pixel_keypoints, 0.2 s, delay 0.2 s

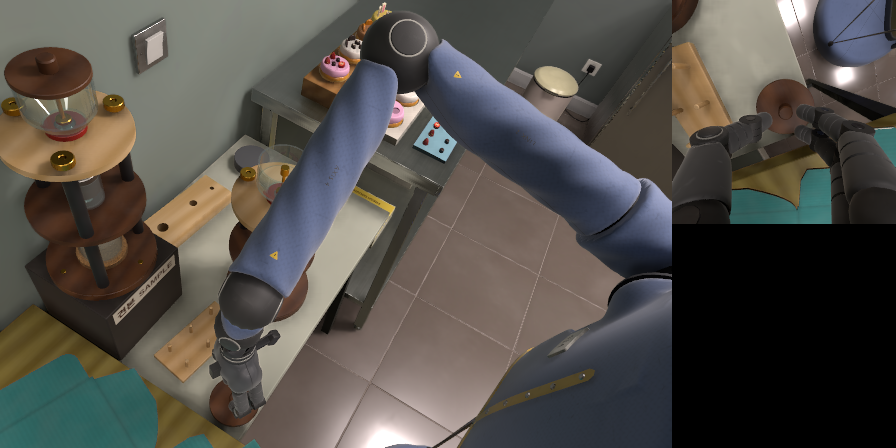R -197 321 1001, -18 62 76, 55 70 -45, 30, tips 0 -27 177, 15 25 178, -15 26 178. Camera 1816, 18 -61 -77

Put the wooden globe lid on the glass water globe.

R400709509392728510406764508t500500500i500500500m500500500
